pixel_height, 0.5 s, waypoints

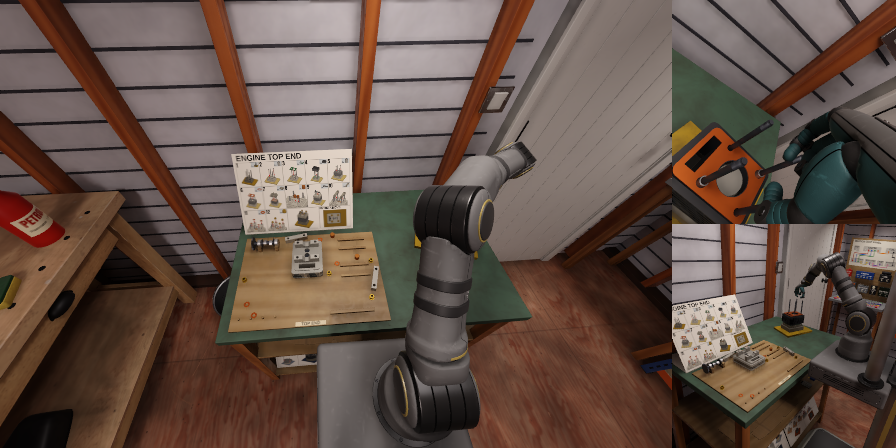R 405 498 546, 3 100 -2, 26 1 97, 14, tips 14 21 91, 14 58 92, 6 37 63. Base. Camera 744, 0 76 65, 100 0 0

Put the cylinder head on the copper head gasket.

R469193247500500500520t502485512i500519512m499510526 B500500500
